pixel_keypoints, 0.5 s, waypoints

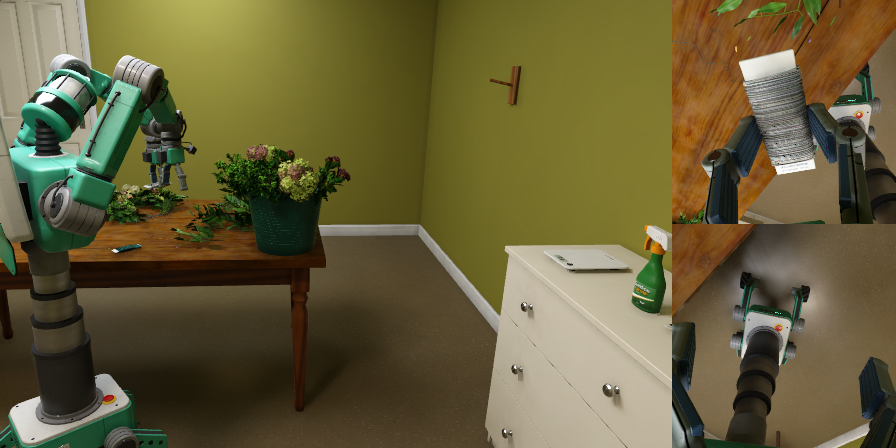R -540 -124 1684, -3 95 30, 68 24 -70, 116. L -690 -157 1952, -3 95 30, 76 22 -62, 39. Base. Camera 1474, 3 -95 -30

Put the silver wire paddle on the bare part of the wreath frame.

R336390500 L320392500326439502320436498 B533616505
